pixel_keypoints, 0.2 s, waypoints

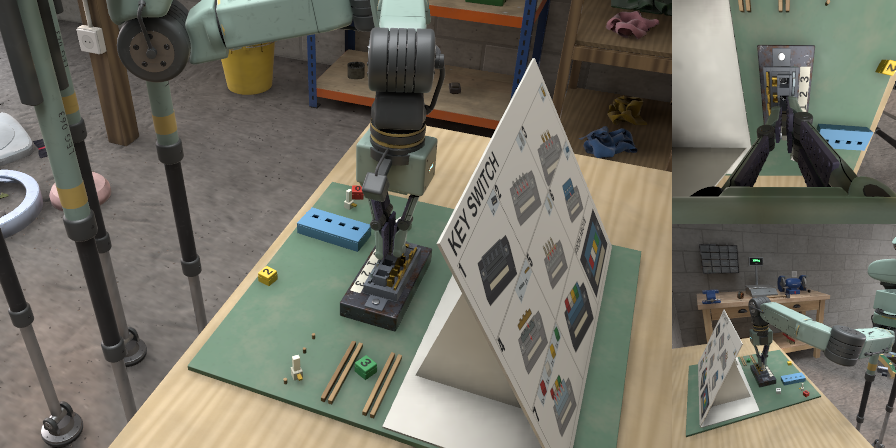R 72 23 915, 1 81 59, -92 -23 32, 5. Base. Camera 642, -1 -81 -59

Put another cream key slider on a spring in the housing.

R559405500567529498543521501 B500500500
